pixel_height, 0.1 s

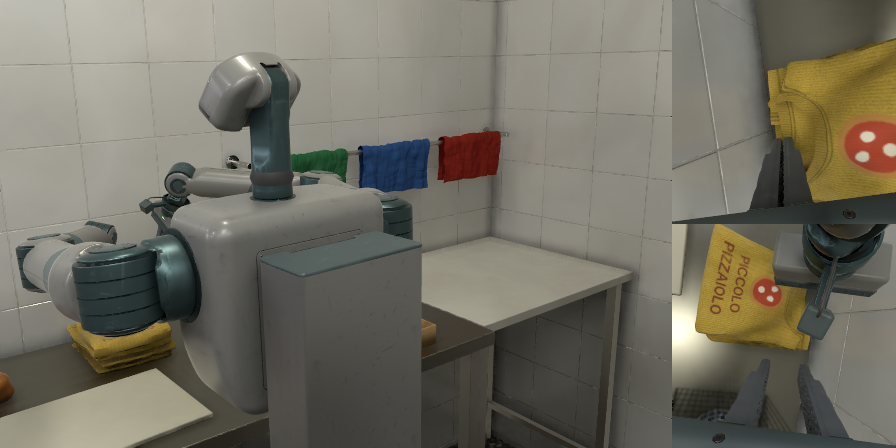R -468 502 1633, -34 92 21, -56 -38 73, 37. L -624 619 1636, -18 88 43, 54 46 -71, 2. Base. Camera 710, -1 24 97, 100 2 0

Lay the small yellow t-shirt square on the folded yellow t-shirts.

R159266208 L104310090501499501503 B500500500
